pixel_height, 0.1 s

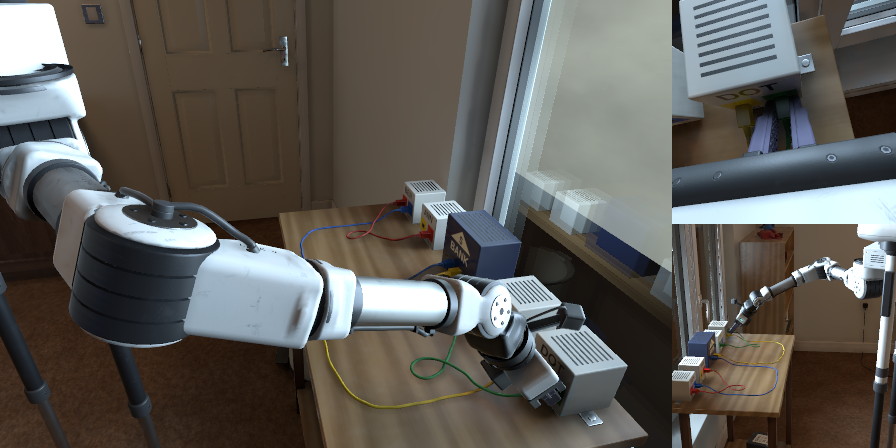R 300 501 434, 61 78 13, 20 0 -98, 14. Base. Camera 538, 0 47 88, 100 0 0

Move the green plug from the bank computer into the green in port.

R544389036500500500515 B500500500
